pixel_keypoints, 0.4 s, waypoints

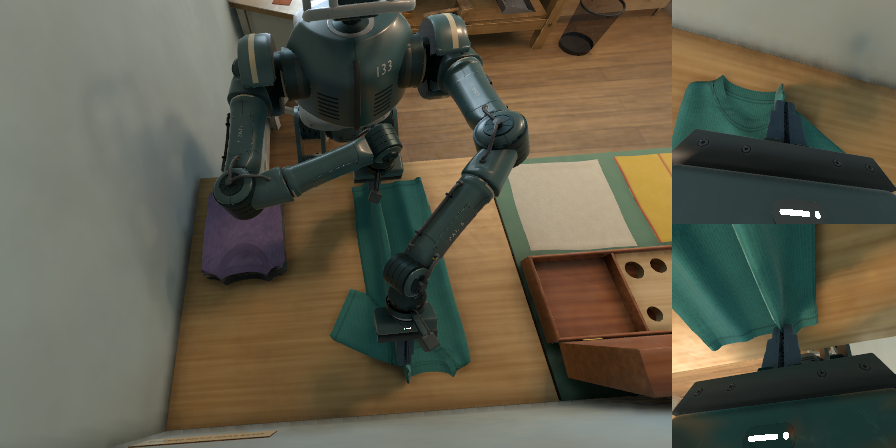R 97 -103 836, 2 27 96, -100 10 -1, 3. L 138 270 653, 9 88 47, -100 10 0, 3. Base. Camera 1566, -4 -43 -90

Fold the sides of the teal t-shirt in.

R554394462550427467544428467 L585624454578694458586693458 B500500500
